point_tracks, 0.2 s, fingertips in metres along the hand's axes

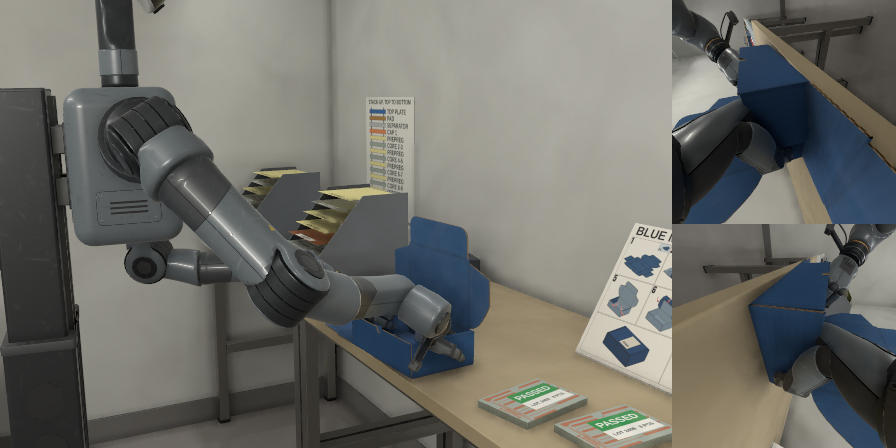R 237 260 1429, 71 54 46, -46 -13 88, 5, tips 17 36 123, 24 57 124, 6 57 125, -14 58 121. L 125 222 1620, 77 44 46, -45 -14 88, 0, tips 15 -36 122, 24 -49 123, 6 -45 64, -13 -42 56. Base. Camera 1344, -2 -98 -18
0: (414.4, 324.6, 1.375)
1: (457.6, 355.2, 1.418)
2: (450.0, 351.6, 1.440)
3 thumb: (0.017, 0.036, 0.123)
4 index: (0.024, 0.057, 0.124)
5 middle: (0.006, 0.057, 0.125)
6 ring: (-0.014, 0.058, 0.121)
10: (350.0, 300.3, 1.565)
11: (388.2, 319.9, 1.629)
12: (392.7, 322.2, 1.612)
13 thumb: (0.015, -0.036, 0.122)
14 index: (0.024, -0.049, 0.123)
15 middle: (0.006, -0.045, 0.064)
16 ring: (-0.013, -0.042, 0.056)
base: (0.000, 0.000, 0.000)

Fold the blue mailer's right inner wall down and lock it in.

0: (412.8, 339.1, 1.375)
1: (455.9, 367.0, 1.422)
2: (449.9, 363.7, 1.440)
3 thumb: (0.018, 0.047, 0.119)
4 index: (0.024, 0.054, 0.122)
5 middle: (0.006, 0.054, 0.123)
6 ring: (-0.014, 0.057, 0.120)
10: (350.0, 306.3, 1.568)
11: (388.8, 324.8, 1.632)
12: (393.3, 327.3, 1.614)
13 thumb: (0.020, -0.057, 0.114)
14 index: (0.022, -0.031, 0.112)
